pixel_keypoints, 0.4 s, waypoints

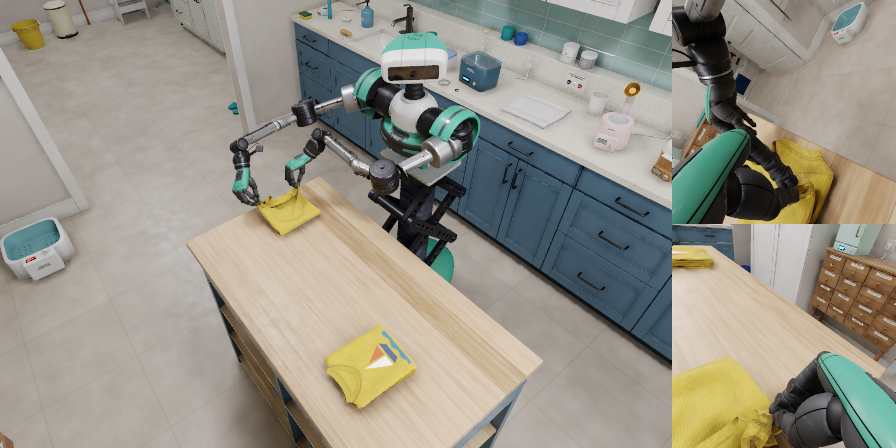R -301 -85 1732, 46 73 50, -35 67 -66, 0, tips 14 41 123, 22 47 125, 3 48 126, -13 47 121, -28 49 109. L -159 -161 1800, -1 87 49, 99 -6 13, 0, tips 17 -39 125, 22 -52 126, 9 -52 125, -12 -47 122, -28 -49 109. Base. Camera 1200, -5 -72 -69

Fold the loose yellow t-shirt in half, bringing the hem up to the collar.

R402432511422465511419472507t508542472i495475485m503485491r500500500l500500500 L457399510463441510455441509t506451468i496531483m496514492r500499500l500500500
